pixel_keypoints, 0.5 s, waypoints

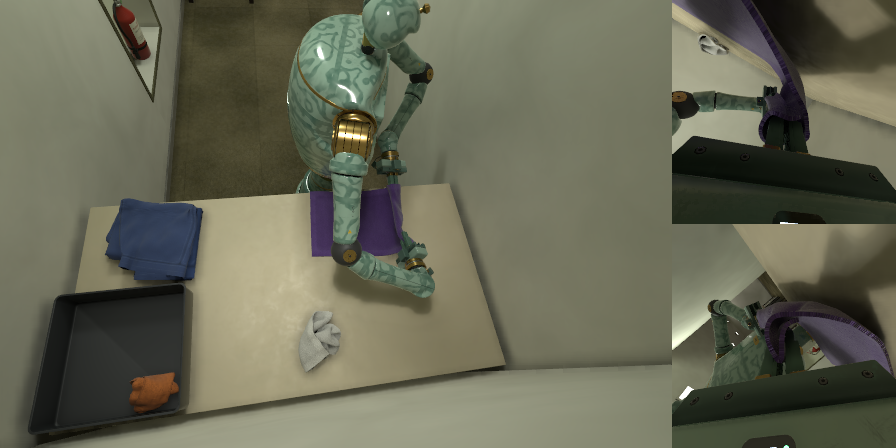R 246 44 1221, -15 -74 65, -45 64 62, 6. L 225 -125 1295, 9 99 -13, 91 -3 42, 4. Base. Camera 1186, 10 -42 -90

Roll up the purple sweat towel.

R575556499566515501565519497 L552406500557450497555450502 B500500500
